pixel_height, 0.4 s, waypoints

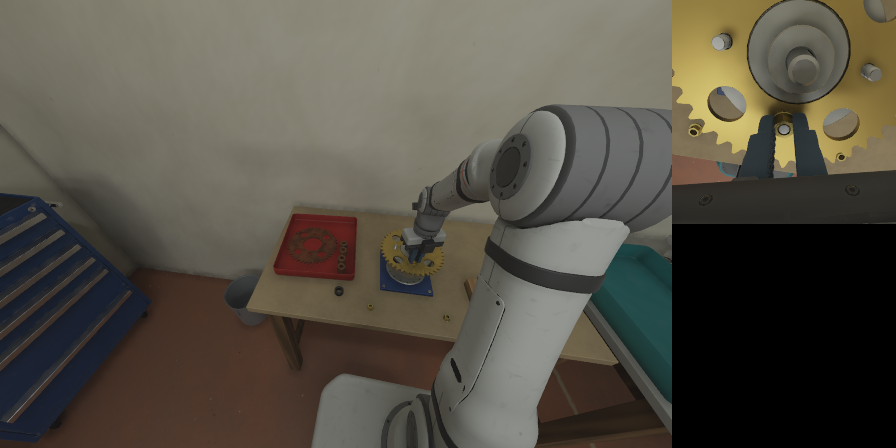R 249 555 452, 0 100 0, 99 -1 14, 14. Base. Head 10 42. Camera 703, 0 67 74, 100 0 0

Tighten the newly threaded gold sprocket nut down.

R414258146500612501486 B500500500 E499500
